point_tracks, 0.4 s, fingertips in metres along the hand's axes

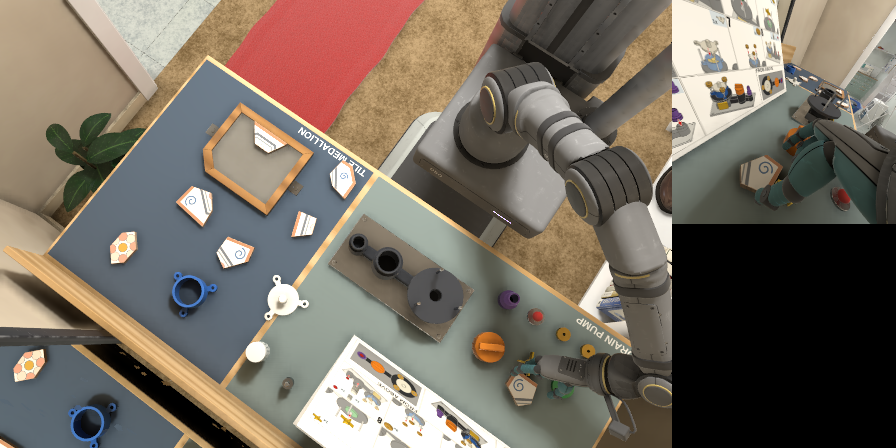R 345 278 990, -20 51 84, -86 -50 10, 40, tips 13 3 105, 13 75 105, 5 37 62. Base. Camera 1075, 0 -20 -98
0: (570.0, 361.5, 0.889)
1: (548.0, 391.4, 0.987)
2: (517.2, 373.0, 0.993)
3 thumb: (0.013, 0.003, 0.105)
4 index: (0.013, 0.075, 0.105)
5 middle: (0.005, 0.037, 0.062)
base: (0.000, 0.000, 0.000)

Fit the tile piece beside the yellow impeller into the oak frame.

0: (560.1, 363.5, 0.911)
1: (539.4, 392.5, 1.008)
2: (509.5, 374.6, 1.014)
